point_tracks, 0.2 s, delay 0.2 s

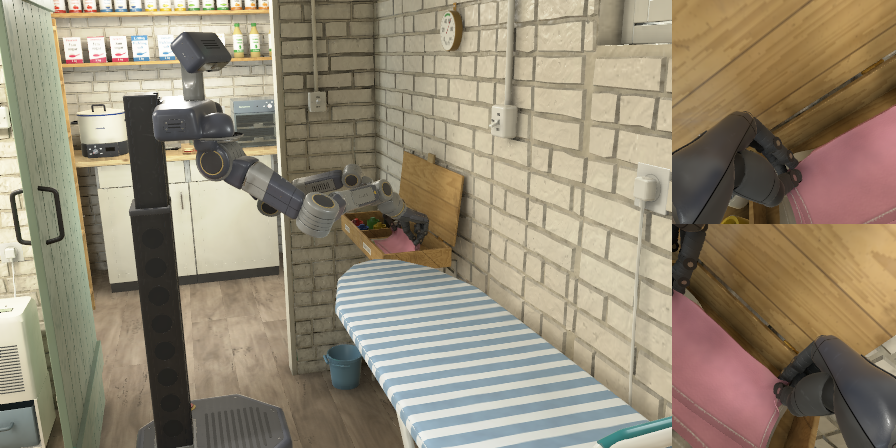R 250 56 2011, 18 91 38, 87 -32 38, 0, tips 17 48 122, 17 60 128, 5 39 118, -10 43 56, -22 42 50. L 214 7 2201, 24 95 20, -95 27 -16, 0, tips 20 -32 123, 23 -45 124, 6 -42 123, -10 -43 56, -22 -42 51. Base. Camera 651, -3 -96 -26
0: (409.9, 205.5, 1.966)
1: (412.3, 241.8, 2.007)
2: (417.5, 239.7, 2.015)
3: (0.017, 0.048, 0.122)
4: (0.017, 0.060, 0.128)
5: (0.005, 0.039, 0.118)
6: (-0.010, 0.043, 0.056)
7: (-0.022, 0.042, 0.050)
10: (389.8, 191.4, 2.177)
11: (394.8, 225.8, 2.200)
12: (400.2, 224.3, 2.203)
13: (0.020, -0.032, 0.123)
14: (0.023, -0.045, 0.124)
15: (0.006, -0.042, 0.123)
16: (-0.010, -0.043, 0.056)
17: (-0.022, -0.042, 0.051)
base: (0.000, 0.000, 0.000)

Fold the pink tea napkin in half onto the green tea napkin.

0: (412.3, 211.0, 1.973)
1: (415.4, 246.9, 2.014)
2: (420.6, 244.7, 2.022)
3: (0.019, 0.067, 0.112)
4: (0.019, 0.036, 0.119)
5: (0.005, 0.040, 0.118)
7: (-0.021, 0.042, 0.051)
10: (392.1, 196.3, 2.184)
11: (397.4, 230.5, 2.206)
12: (402.8, 228.8, 2.210)
13: (0.018, -0.056, 0.114)
14: (0.019, -0.034, 0.119)
15: (0.004, -0.034, 0.117)
